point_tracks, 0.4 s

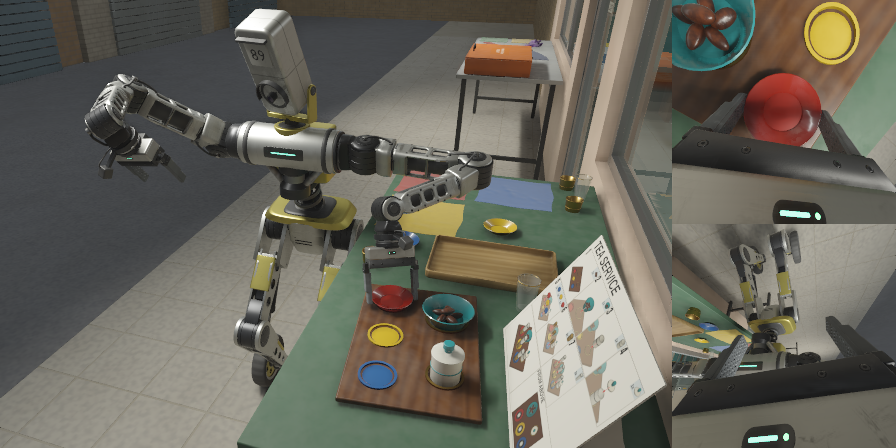R -433 -119 1311, 34 50 80, -91 -5 42, 110. L 134 173 1254, 6 100 4, -99 7 -14, 99. Base. Camera 755, 0 -89 -45
0: (129.5, 145.5, 1.215)
1: (181.4, 175.7, 1.284)
2: (141.0, 174.8, 1.338)
10: (388.3, 245.4, 1.249)
11: (366.7, 297.9, 1.245)
12: (415.4, 293.6, 1.262)
base: (0.000, 0.000, 0.000)

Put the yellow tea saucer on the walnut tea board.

10: (388.4, 243.6, 1.247)
11: (364.5, 296.3, 1.242)
12: (417.8, 291.6, 1.261)
